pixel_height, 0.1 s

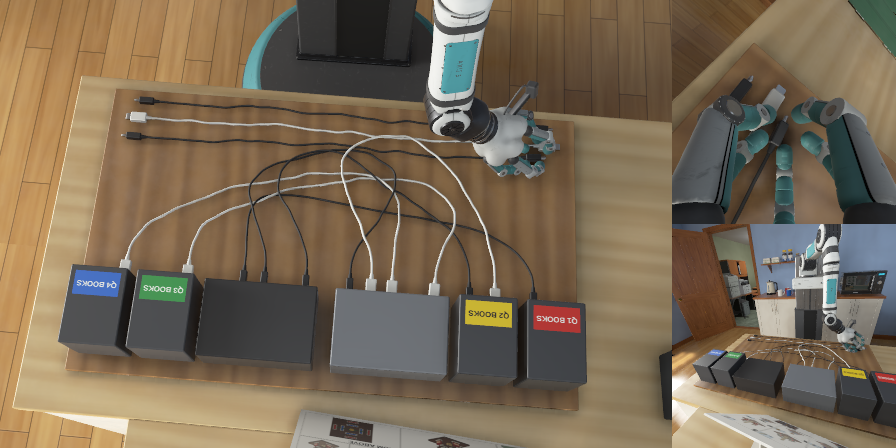R 365 1373 592, 72 70 -1, -22 22 -95, 36, tips 0 -26 146, 25 -8 147, 16 22 146, -14 21 146, -23 -9 146. Base. Camera 1412, 0 95 31, 100 0 0

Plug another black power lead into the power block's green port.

R532153034500500499484t500509500i491503500m495492500r505492500l507505501 B500500500
